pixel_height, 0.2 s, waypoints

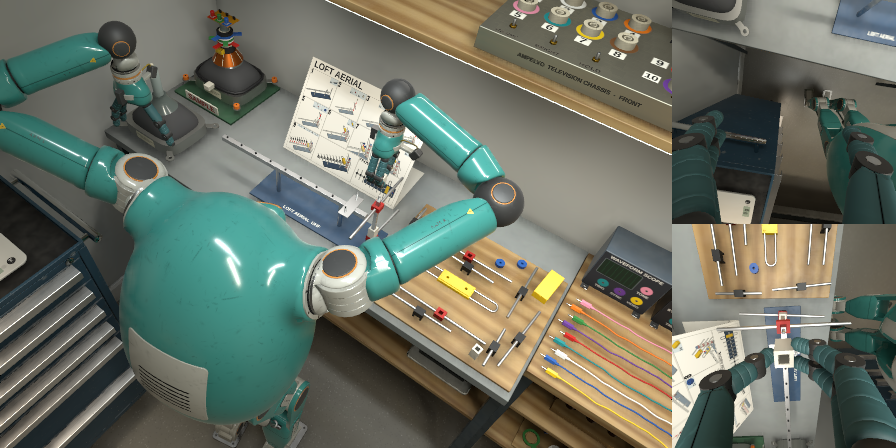R 164 907 866, -1 100 -2, -56 -2 -83, 16, tips 0 -17 145, 12 16 147, -12 16 147. L -403 852 935, 0 100 0, 89 0 -46, 126, tips 0 75 145, 12 -74 147, -12 -74 147. Base. Camera 1186, 5 78 62, 100 -6 0

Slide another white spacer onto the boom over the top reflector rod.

R381177275500500500485t500506498i500495498m500496499 L143128333 B500500500
